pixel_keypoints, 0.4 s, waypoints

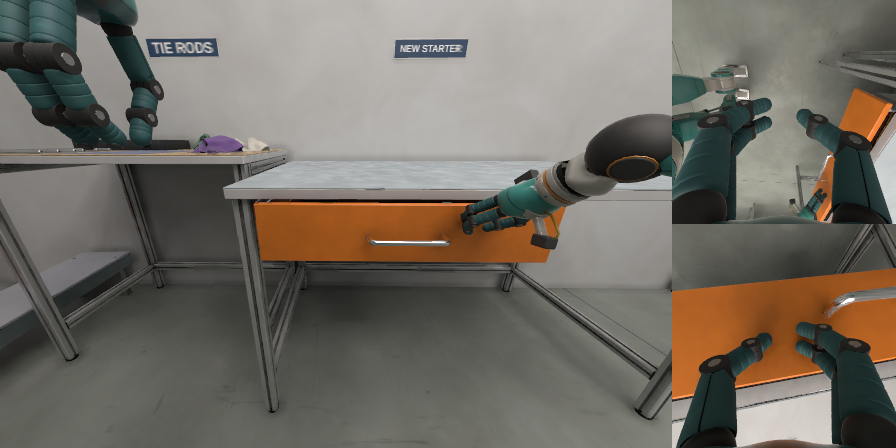R 299 4 465, -13 37 92, -99 -10 -11, 26, tips 0 -22 146, 12 21 147, -12 21 147. L -199 -87 206, 0 94 34, -3 -34 94, 27, tips 0 23 145, 12 -22 147, -12 -21 147. Base. Head 0 20. Camera 250, 0 -94 -34

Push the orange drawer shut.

R691458522650501517628497516t500499500i500500500m500505501 L232117502302360492262356513t500500501i500500500m500500500 B500500500 E500495
